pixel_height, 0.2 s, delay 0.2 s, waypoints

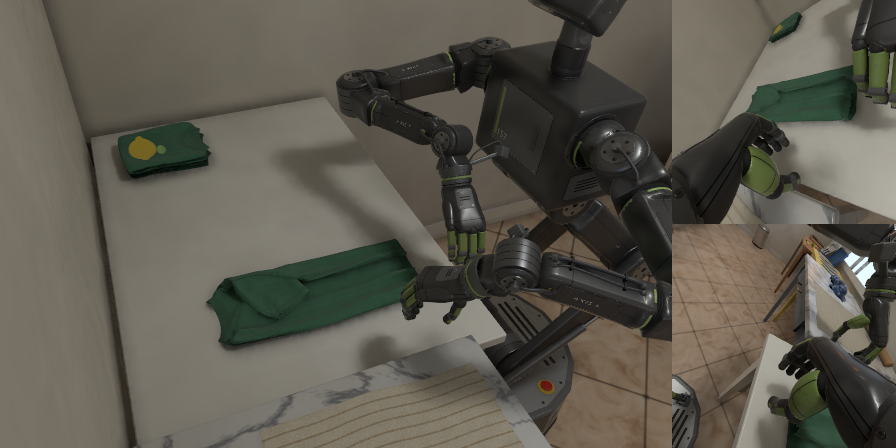R 282 812 858, 3 100 -4, 20 -5 -98, 41, tips 15 19 124, 21 75 125, 4 74 125, -13 75 122, -28 76 109. L 190 794 679, -3 100 4, 88 4 -48, 40, tips 15 -19 124, 21 -74 125, 4 -74 125, -13 -75 121, -27 -77 109. Base. Camera 899, 1 66 75, 100 -2 0

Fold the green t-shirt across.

R446244079497528498501t500500500i500500500m500501500r500500500l500500500 L428298094503485501501t500501500i500500500m500499500l500500500 B500500500
